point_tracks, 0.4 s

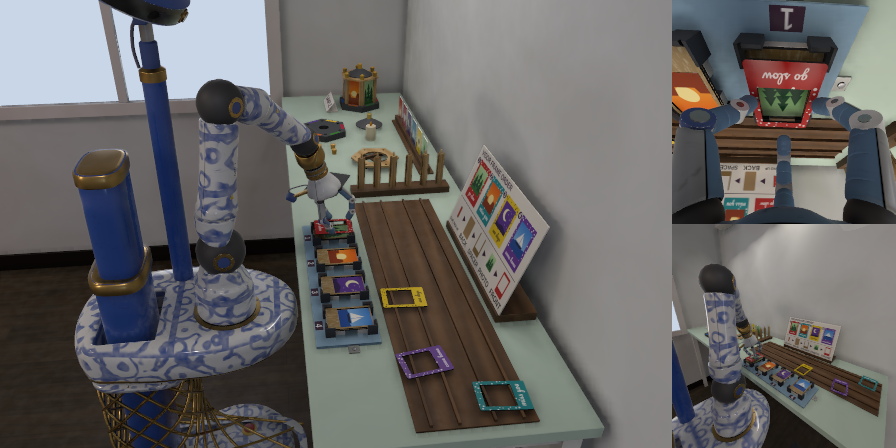R 2 -12 1622, 33 78 53, 34 -62 71, 61, tips 0 -42 147, 34 23 146, -28 16 145. Base. Camera 895, 0 -85 -52
0: (320.8, 182.7, 1.558)
1: (330.7, 227.9, 1.593)
2: (340.7, 209.8, 1.650)
3: (0.000, -0.042, 0.147)
4: (0.034, 0.023, 0.146)
5: (-0.028, 0.016, 0.145)
base: (0.000, 0.000, 0.000)

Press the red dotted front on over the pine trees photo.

0: (320.2, 184.7, 1.564)
1: (330.9, 228.2, 1.602)
2: (338.9, 213.7, 1.650)
3: (0.000, -0.035, 0.145)
4: (0.028, 0.016, 0.145)
